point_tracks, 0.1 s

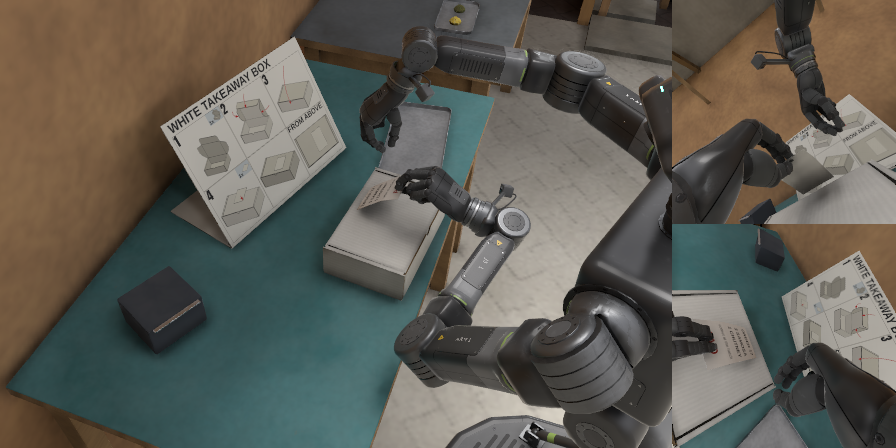R 107 -173 1405, 22 65 73, -96 27 5, 6, tips 15 36 124, 23 57 125, 6 58 125, -10 40 66, -22 39 60. L 138 -75 1324, -82 1 58, 38 76 53, 0, tips 14 -42 124, 23 -53 125, 6 -53 125, -10 -43 56, -22 -42 51. Base. Camera 1065, -1 -69 -72
0: (374.9, 98.4, 1.318)
1: (390.7, 140.7, 1.404)
2: (379.1, 144.0, 1.406)
3: (0.015, 0.036, 0.124)
4: (0.023, 0.057, 0.125)
5: (0.006, 0.058, 0.125)
6: (-0.010, 0.040, 0.066)
7: (-0.022, 0.039, 0.060)
10: (458.0, 183.2, 1.255)
11: (404.7, 189.9, 1.330)
12: (401.5, 182.1, 1.319)
13: (0.014, -0.042, 0.124)
14: (0.023, -0.053, 0.125)
15: (0.006, -0.053, 0.125)
16: (-0.010, -0.043, 0.056)
17: (-0.022, -0.042, 0.051)
base: (0.000, 0.000, 0.000)

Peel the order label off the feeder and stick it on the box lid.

0: (374.1, 112.1, 1.307)
1: (390.2, 153.8, 1.394)
2: (378.4, 157.2, 1.395)
4: (0.023, 0.057, 0.126)
5: (0.006, 0.057, 0.125)
7: (-0.021, 0.039, 0.060)
10: (459.5, 188.7, 1.262)
11: (406.4, 195.1, 1.337)
12: (403.2, 187.4, 1.327)
13: (0.015, -0.053, 0.120)
14: (0.022, -0.048, 0.123)
15: (0.006, -0.049, 0.123)
16: (-0.010, -0.042, 0.056)
